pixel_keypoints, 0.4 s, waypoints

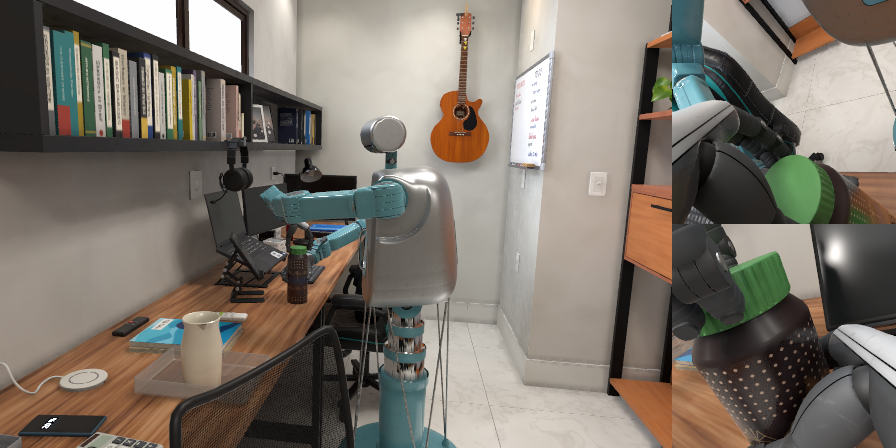R -145 204 1908, 8 60 -80, -100 -1 -10, 70, tips 16 9 124, 21 99 126, 4 88 125. L -139 91 1900, -2 99 15, -86 6 -51, 70, tips 15 -3 125, 21 -88 125, 4 -88 125. Camera 1344, 2 -99 -15

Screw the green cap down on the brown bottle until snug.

R461548500471578499451578500t502535494i501487502m500486498 L463487501452537495473533506t500502500i500496500m500496500
